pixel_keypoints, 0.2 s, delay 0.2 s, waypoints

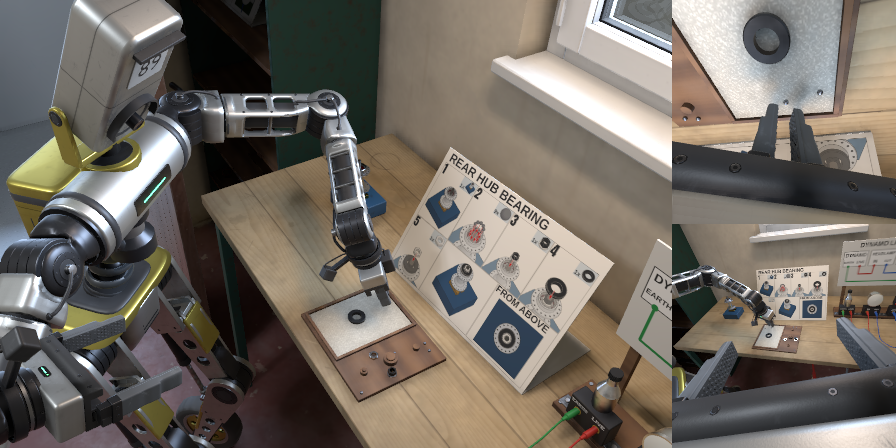R -221 144 719, 70 -24 68, 71 37 -60, 110. L 100 150 1326, 32 69 64, -10 -65 75, 15. Base. Camera 1019, 0 -76 -65

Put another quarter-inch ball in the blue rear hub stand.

R198756500 L532555508547603507550621507 B500500500
